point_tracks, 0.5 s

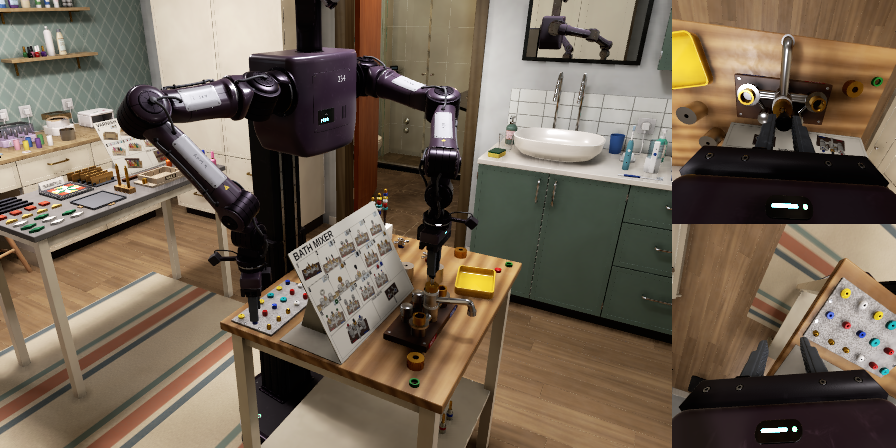R -202 215 1278, 1 92 40, -6 -40 92, 46. L 254 115 1337, 1 92 39, -49 35 -80, 22. Base. Camera 814, -1 -92 -40
0: (250.7, 266.8, 1.230)
1: (253.1, 316.8, 1.248)
2: (255.2, 302.3, 1.308)
10: (435.5, 224.9, 1.290)
11: (429.5, 270.6, 1.320)
12: (435.0, 263.8, 1.354)
base: (0.000, 0.000, 0.000)

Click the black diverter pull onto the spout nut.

0: (251.3, 266.5, 1.231)
1: (253.7, 316.4, 1.249)
2: (255.8, 301.9, 1.309)
10: (435.6, 224.6, 1.292)
11: (430.0, 269.7, 1.324)
12: (434.8, 263.9, 1.353)
